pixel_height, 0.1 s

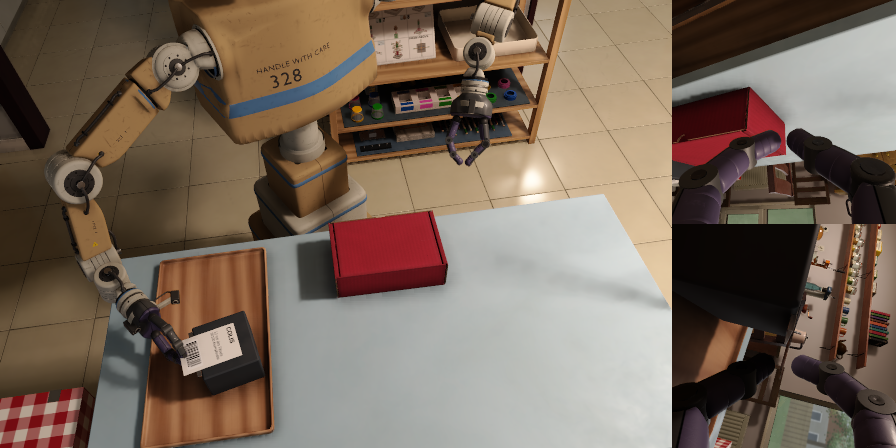R -367 972 510, 72 9 -69, 20 -98 7, 11, tips 0 -15 145, 0 13 145. L 231 917 956, -16 75 -65, 97 0 -24, 3, tips 0 10 146, 0 -10 146. Base. Camera 1054, -5 76 65, 100 7 0

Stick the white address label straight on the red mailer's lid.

R180355082500500500492t500504500i500496500 L463158136500500500500t500500500i500500500
